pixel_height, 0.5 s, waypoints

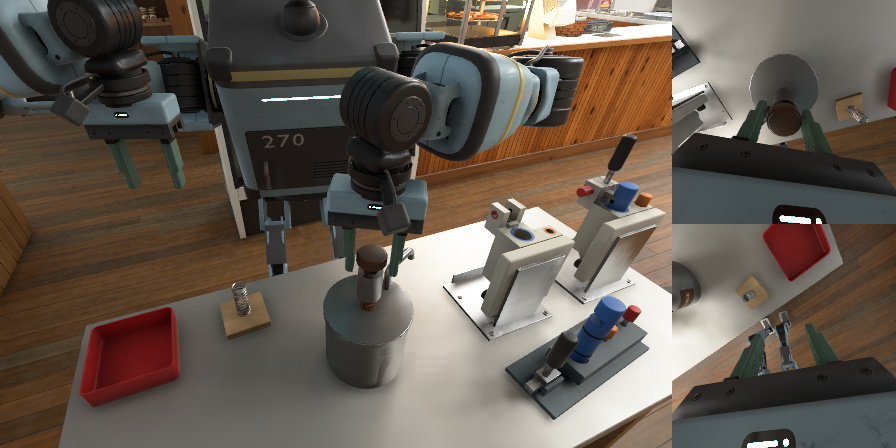R -272 261 463, 1 100 0, -100 1 0, 58. L 49 324 347, 0 100 0, -99 0 17, 48. Base. Camera 538, 0 60 80, 100 0 0

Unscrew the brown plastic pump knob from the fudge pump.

R155178277 L370262214500500500483
